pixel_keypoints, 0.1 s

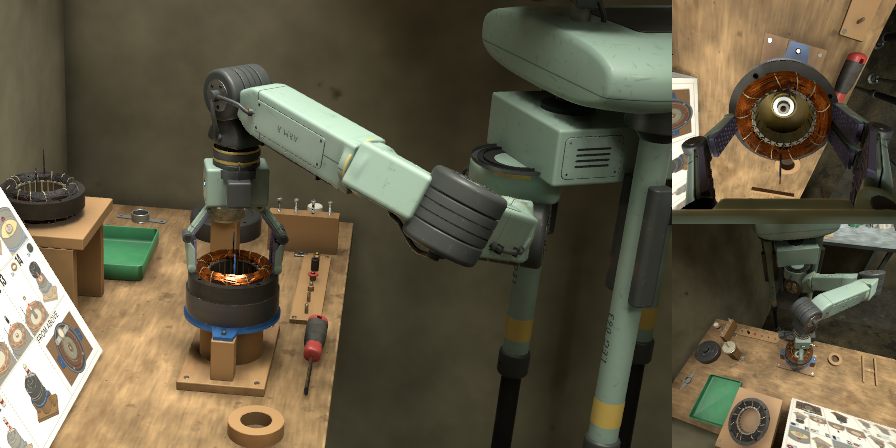R -142 56 1553, -6 93 36, 98 -2 19, 102. Base. Camera 768, 6 -93 -36

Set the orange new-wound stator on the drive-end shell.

R400436500362559501433557499 B500500500
